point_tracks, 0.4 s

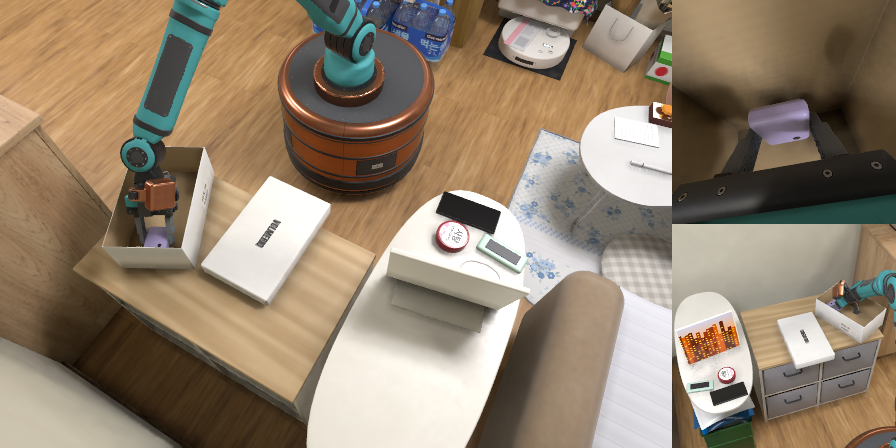R -459 37 1132, -1 92 38, 100 2 -1, 59. Camera 1580, 0 -51 -86
0: (149.4, 193.2, 1.086)
1: (141.1, 237.3, 1.132)
2: (171.9, 237.8, 1.131)

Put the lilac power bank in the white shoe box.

0: (153.2, 198.6, 1.108)
1: (141.6, 241.7, 1.154)
2: (178.3, 242.2, 1.153)
